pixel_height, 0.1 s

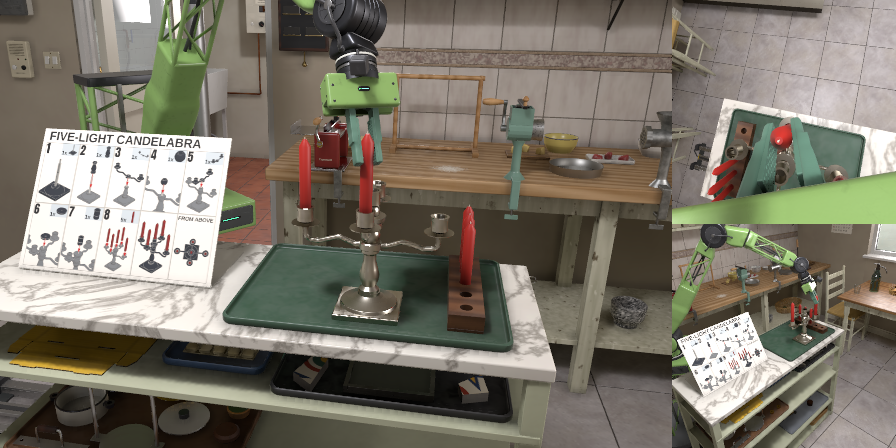R 51 221 864, 12 88 -46, -97 0 -25, 19. Base. Camera 511, 0 34 94, 100 -1 0

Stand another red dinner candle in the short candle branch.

R367167288500500500495 B500500500
